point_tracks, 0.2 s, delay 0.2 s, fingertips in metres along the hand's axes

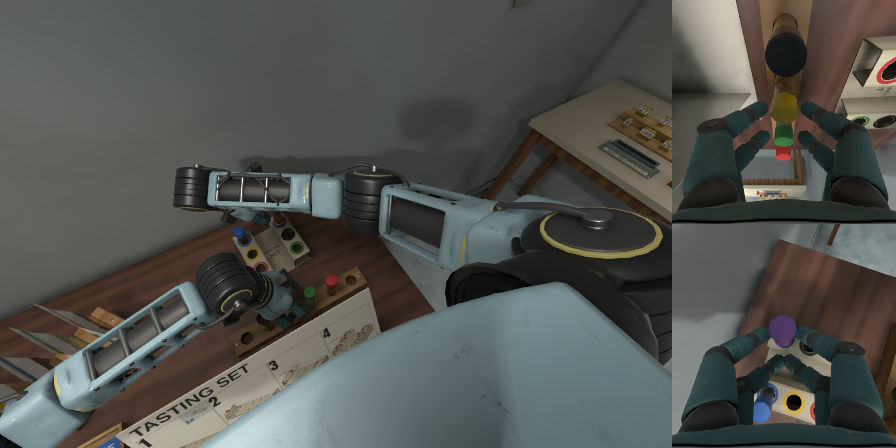R -170 -39 686, 33 9 94, 78 53 -33, 22, tips 18 -20 131, 19 18 131, -19 6 130, -19 -6 130. L -92 164 590, 30 36 89, -50 -73 46, 33, tips 19 25 131, 19 -24 131, -19 -24 131, -19 24 131. Base. Camera 1472, 0 -54 -84
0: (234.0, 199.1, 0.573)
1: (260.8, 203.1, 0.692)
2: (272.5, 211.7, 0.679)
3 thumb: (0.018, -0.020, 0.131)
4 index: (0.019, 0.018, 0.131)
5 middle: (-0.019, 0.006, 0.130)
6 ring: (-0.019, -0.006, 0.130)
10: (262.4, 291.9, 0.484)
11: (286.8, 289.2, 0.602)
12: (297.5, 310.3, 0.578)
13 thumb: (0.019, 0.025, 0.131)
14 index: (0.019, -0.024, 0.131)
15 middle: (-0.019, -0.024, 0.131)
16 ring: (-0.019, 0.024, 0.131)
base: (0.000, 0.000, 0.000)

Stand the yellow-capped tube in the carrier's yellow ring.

0: (234.3, 201.3, 0.578)
1: (263.6, 205.2, 0.695)
2: (271.1, 210.7, 0.686)
3 thumb: (0.018, -0.015, 0.130)
4 index: (0.019, 0.009, 0.128)
5 middle: (-0.019, -0.002, 0.127)
6 ring: (-0.019, 0.002, 0.127)
10: (262.4, 291.9, 0.484)
11: (286.8, 289.1, 0.602)
12: (297.5, 310.5, 0.578)
14 index: (0.019, -0.025, 0.131)
